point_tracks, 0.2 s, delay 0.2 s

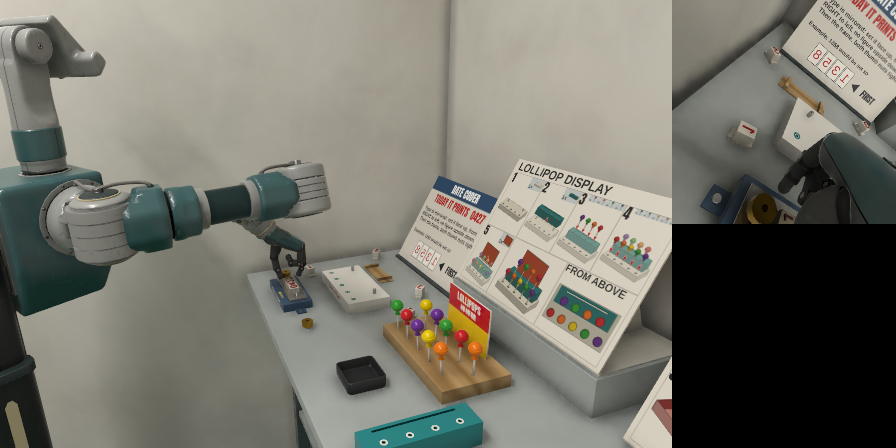R -118 126 1338, 4 95 31, 96 -12 27, 20, tips 15 21 125, 15 69 125, 6 44 74, -10 40 66, -21 39 59. Base. Camera 1377, -4 -95 -31
0: (286.4, 227.7, 1.301)
1: (281.9, 272.7, 1.333)
2: (297.0, 270.4, 1.344)
3: (0.015, 0.021, 0.125)
4: (0.015, 0.069, 0.125)
5: (0.006, 0.044, 0.074)
6: (-0.010, 0.040, 0.066)
7: (-0.021, 0.039, 0.059)
base: (0.000, 0.000, 0.000)

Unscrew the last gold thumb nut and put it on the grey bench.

0: (278.0, 227.4, 1.307)
1: (274.3, 272.2, 1.339)
2: (288.3, 270.1, 1.349)
3: (0.015, 0.025, 0.124)
4: (0.015, 0.070, 0.125)
7: (-0.021, 0.039, 0.058)
base: (0.000, 0.000, -0.001)
